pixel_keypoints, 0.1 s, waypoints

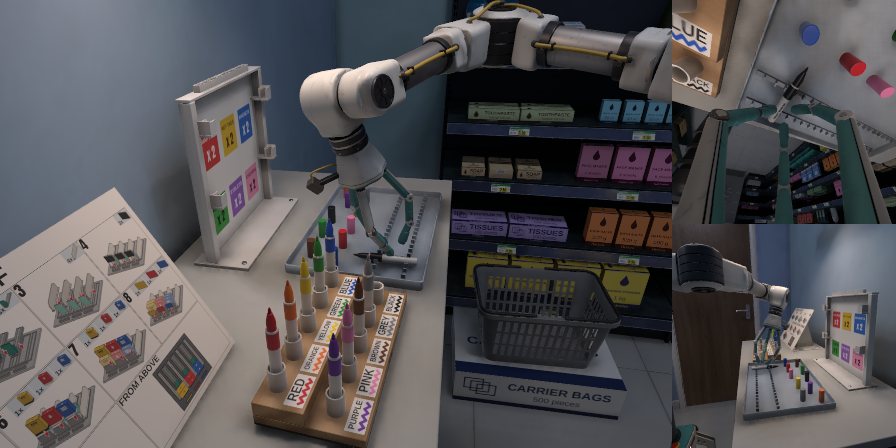R 101 35 873, 37 79 50, 25 -60 76, 25, tips 0 -19 200, 16 10 199, -16 9 199. Base. Camera 487, -3 -89 -46

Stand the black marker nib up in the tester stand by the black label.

R532462514551554510556528515t500500499i500500500m501500499 B500500500
